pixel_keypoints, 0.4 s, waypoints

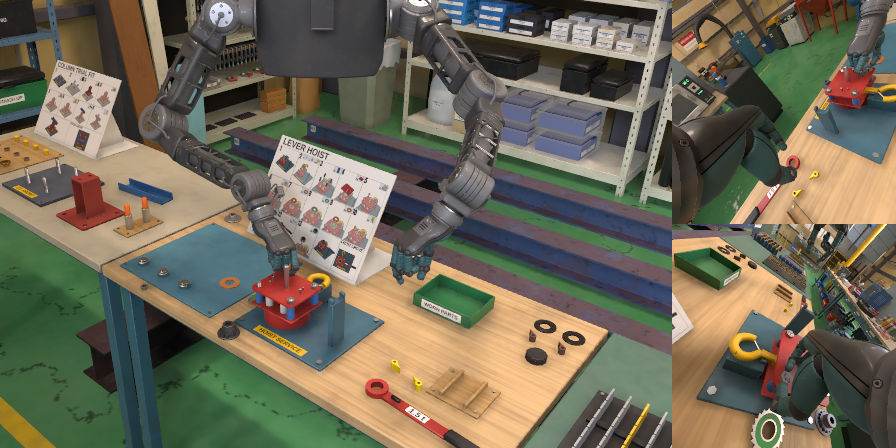R -129 117 1631, -3 89 46, 63 37 -68, 11, tips 18 29 106, 17 66 108, 7 43 66, -10 41 59. L 153 106 1384, -2 88 47, 93 -16 34, 17, tips 15 -25 125, 15 -70 125, 6 -43 74, -10 -40 66. Base. Camera 947, 2 -89 -46

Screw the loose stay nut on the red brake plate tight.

R445505499438570495453573505t499499500i500500500m500500508r500499506 L578499500t500500500i500501500m500500500r500500500 B500500500
